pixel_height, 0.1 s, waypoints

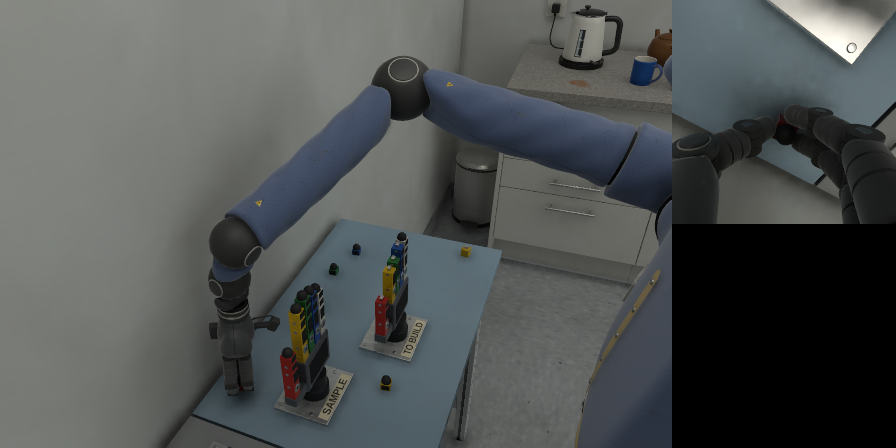R -236 908 808, -5 100 -1, 11 0 -99, 10, tips 0 -19 176, 15 9 177, -15 19 178. Base. Camera 941, -2 55 83, 100 4 0

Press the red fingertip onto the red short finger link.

R246379033497468499490t500510496i500493497m500491497 B500500500
